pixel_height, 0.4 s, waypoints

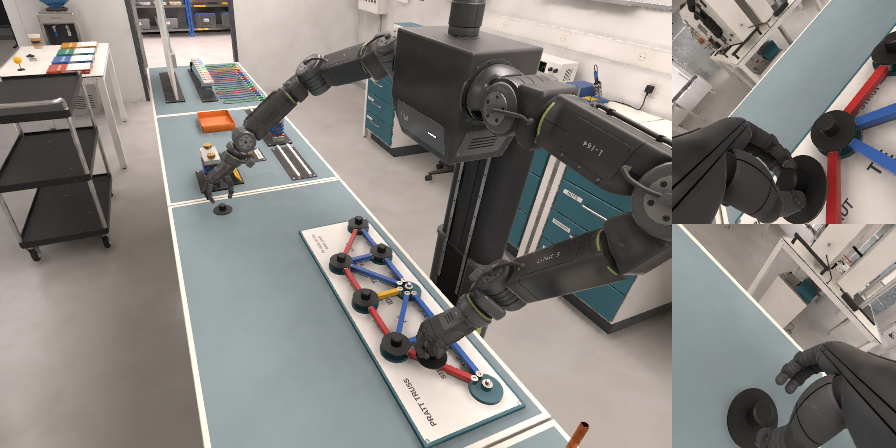R -349 688 1176, 1 100 0, -88 0 -47, 43, tips 12 11 104, 20 67 105, 5 67 106, -9 34 56, -18 33 50. L 207 658 552, -2 100 2, 99 1 14, 17, tips 12 -23 105, 20 -52 105, 6 -52 105, -8 -35 47, -18 -35 43. Base. Camera 737, 2 55 83, 100 -3 0

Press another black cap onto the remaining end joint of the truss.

R220197048500500500501t500500500i500500500m500500500r500500500l500500500 L486367074501500499485t501482495i499508497m499509496r500501500l500500500 B500500500
